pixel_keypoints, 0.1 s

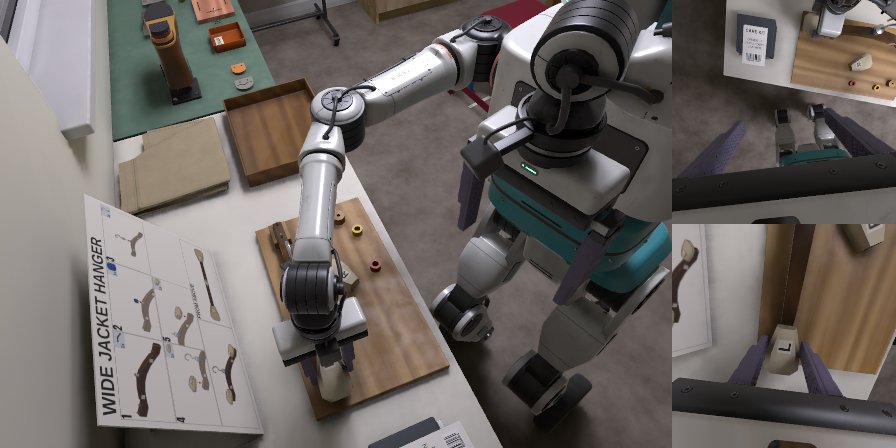R -9 244 786, 9 63 77, 94 -32 15, 51. L 207 33 545, 9 63 77, -61 -58 54, 128. Base. Camera 820, -9 -63 -77

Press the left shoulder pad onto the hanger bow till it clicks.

R486672509477727509511708507 L700434500 B500500500
